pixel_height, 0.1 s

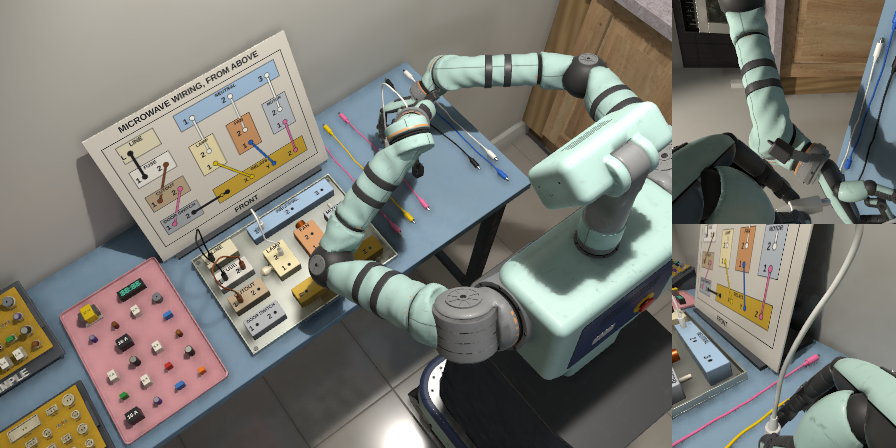R 46 1212 871, -23 70 -68, -91 10 41, 0, tips 13 30 104, 13 50 105, 6 37 54. L 82 1057 819, -40 74 54, -76 6 -65, 1, tips 13 -29 104, 14 -48 106, 6 -38 53. Base. Camera 1289, -6 88 47, 100 6 0

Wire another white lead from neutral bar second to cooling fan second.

R386131098506497502499t501510497i501490496m500501499 L406124204500500500499t501489496i501510497m500500500 B500500500
